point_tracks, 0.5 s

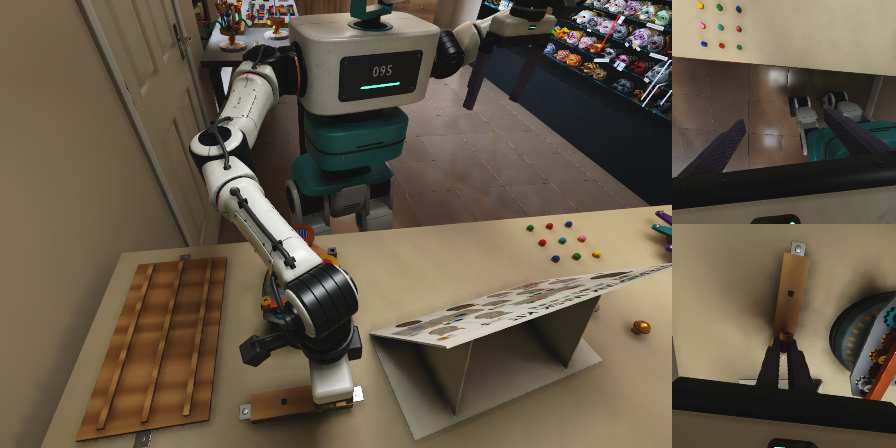R -10 261 512, 2 71 71, -17 -69 70, 11. L 366 -290 734, -4 71 70, -93 24 -29, 128. Base. Camera 610, 4 -71 -70
0: (325.9, 353.2, 0.427)
1: (330.3, 394.2, 0.501)
2: (327.2, 373.8, 0.523)
10: (514.7, 41.0, 0.650)
11: (466.6, 102.5, 0.713)
12: (516.1, 94.7, 0.756)
base: (0.000, 0.000, 0.000)

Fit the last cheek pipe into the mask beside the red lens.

0: (329.8, 293.7, 0.406)
1: (337.1, 339.4, 0.487)
2: (324.2, 328.0, 0.500)
10: (514.7, 41.0, 0.650)
11: (466.6, 102.5, 0.713)
12: (516.1, 94.6, 0.756)
